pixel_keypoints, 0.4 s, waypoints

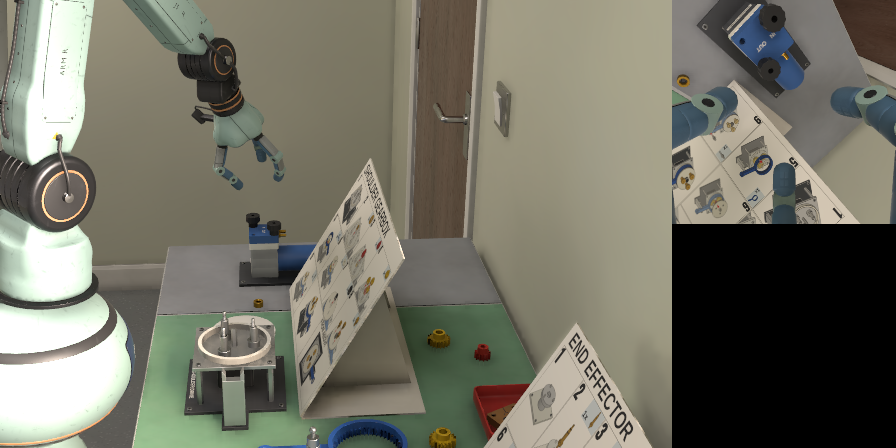R -142 -97 1828, 29 71 64, 85 -50 17, 70, tips 0 -43 147, 37 22 147, -37 22 147. Base. Camera 878, 0 -92 -40

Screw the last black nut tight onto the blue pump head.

R397338498399434498441397498t500501501i499500500m500499500 B500500500
